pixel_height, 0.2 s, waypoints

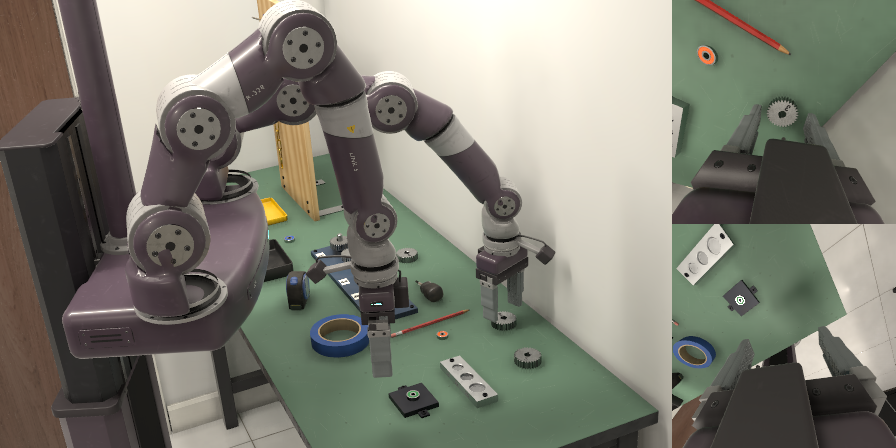R -3 756 1145, 0 100 0, -3 0 -100, 94. L 231 894 1466, 0 100 0, 74 0 67, 62. Base. Camera 933, -4 43 90, 100 10 0

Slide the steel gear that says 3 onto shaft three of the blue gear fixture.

R381348177 L502313021500500500500 B500500500
